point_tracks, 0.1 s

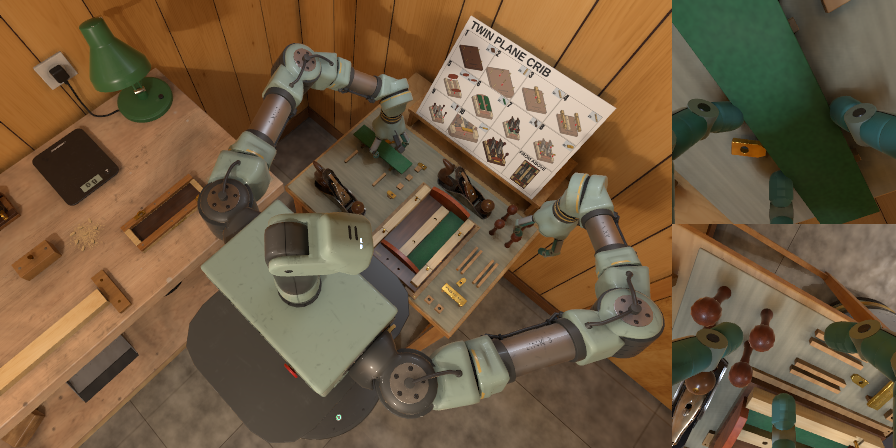R 505 31 1081, 0 39 92, -71 65 -28, 61, tips 0 -38 147, 33 19 147, -33 19 147. L 151 -240 1313, 0 38 92, -68 67 -28, 62, tips 0 41 147, 31 -20 146, -32 -21 146. Base. Camera 1153, 0 -39 -92
0: (557.7, 216.1, 0.970)
1: (543.9, 224.7, 1.092)
2: (525.5, 245.8, 1.070)
3: (0.000, -0.038, 0.147)
4: (0.033, 0.019, 0.147)
5: (-0.033, 0.019, 0.147)
10: (388.7, 121.3, 1.203)
11: (375.5, 153.2, 1.302)
12: (392.8, 136.6, 1.325)
13: (0.000, 0.041, 0.147)
14: (0.031, -0.020, 0.146)
15: (-0.032, -0.021, 0.146)
base: (0.000, 0.000, 0.000)

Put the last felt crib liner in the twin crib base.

0: (557.7, 216.1, 0.970)
1: (543.8, 224.7, 1.092)
2: (525.5, 245.8, 1.070)
3: (0.000, -0.039, 0.146)
10: (393.6, 118.2, 1.146)
11: (382.6, 151.5, 1.245)
12: (394.3, 135.4, 1.267)
13: (0.000, 0.030, 0.145)
14: (0.026, -0.013, 0.145)
15: (-0.024, -0.011, 0.144)
